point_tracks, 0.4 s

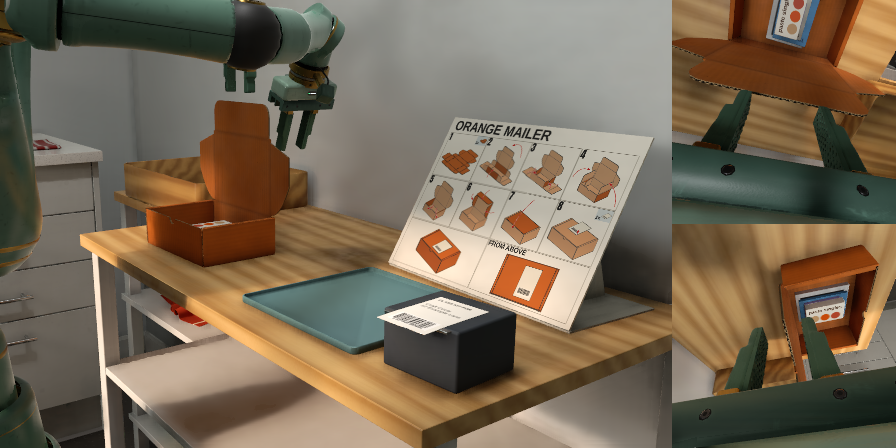R -81 -149 1364, -24 84 49, -78 13 -61, 34. L -189 -272 1479, -1 98 21, -63 -17 76, 60. Base. Camera 375, 0 -98 -22
0: (305.3, 79.3, 1.306)
1: (302.6, 140.1, 1.380)
2: (278.4, 141.9, 1.348)
10: (237.8, 22.1, 1.454)
11: (228.4, 84.5, 1.510)
12: (249.9, 85.7, 1.449)
base: (0.000, 0.000, 0.000)

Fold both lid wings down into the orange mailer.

0: (305.4, 79.8, 1.306)
1: (303.0, 140.5, 1.380)
2: (278.8, 142.4, 1.348)
10: (238.0, 22.8, 1.455)
11: (228.8, 85.2, 1.511)
12: (250.3, 86.3, 1.450)
